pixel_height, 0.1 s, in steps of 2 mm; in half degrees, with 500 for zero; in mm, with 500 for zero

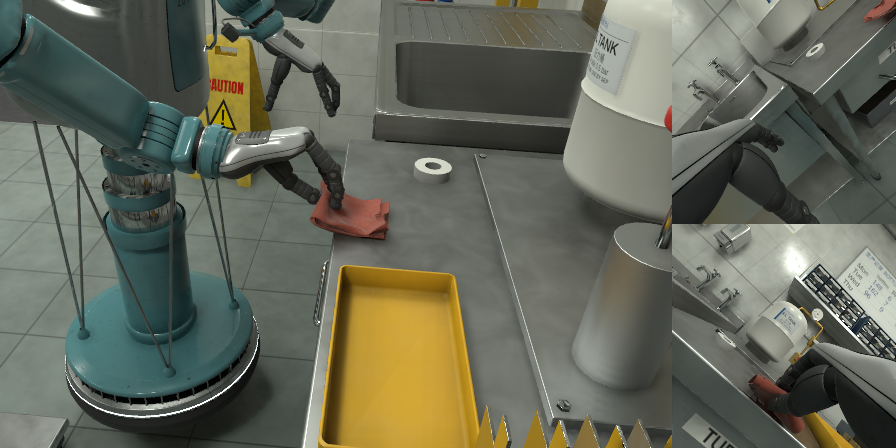R 8 350 612, 69 73 -5, 72 -69 -6, 0, tips 15 36 126, 22 52 126, 4 50 127. L -50 378 986, 0 100 0, -100 0 8, 96, tips 15 12 123, 21 -106 124, 4 -106 125. Camera 1241, 2 54 84, 100 -4 0

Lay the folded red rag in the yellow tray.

R336179458500500508500t501516495i499493497m500496497 L299106432
